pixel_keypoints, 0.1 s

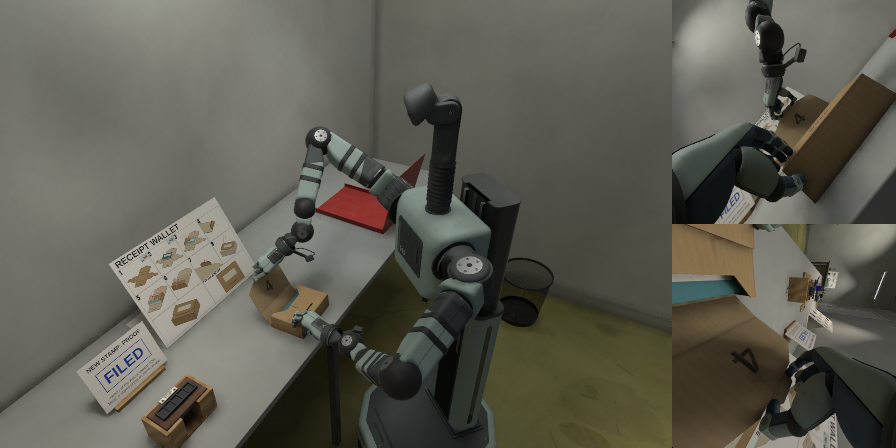R -245 156 1465, -61 43 67, -46 50 -74, 22, tips 13 16 91, 14 62 91, 5 38 53, -8 36 47. L -98 302 1377, -52 36 77, 57 82 0, 27, tips 13 -20 104, 18 -59 105, 3 -61 106, -10 -54 102. Base. Camera 1061, -3 -83 -56

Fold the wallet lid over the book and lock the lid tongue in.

R449553492429566487423574495t501512497i502488496m500500500r500500500 L486637500470657500463642500t500500500i501501500m500501500r500499500 B500500500
